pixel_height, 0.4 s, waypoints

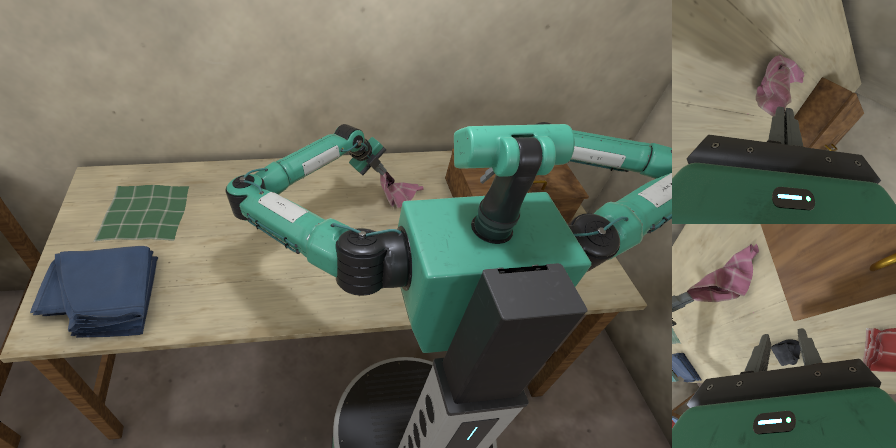R 505 931 1042, -37 91 17, 92 39 -7, 40. L 187 1004 1167, 57 79 23, 65 -61 45, 2. Base. Camera 1169, 3 74 67, 100 -3 0

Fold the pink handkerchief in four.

R484182240488520506500 L378162209490484510499 B500500500
